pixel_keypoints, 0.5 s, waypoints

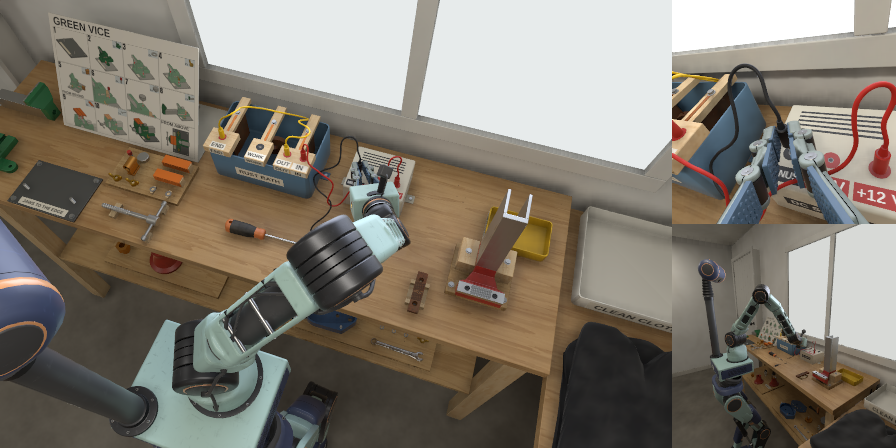R 59 -128 1176, -14 -54 83, 99 -13 8, 11. Base. Camera 1091, -1 -49 -87

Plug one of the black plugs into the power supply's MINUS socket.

R533455504519419504527417503 B500500500
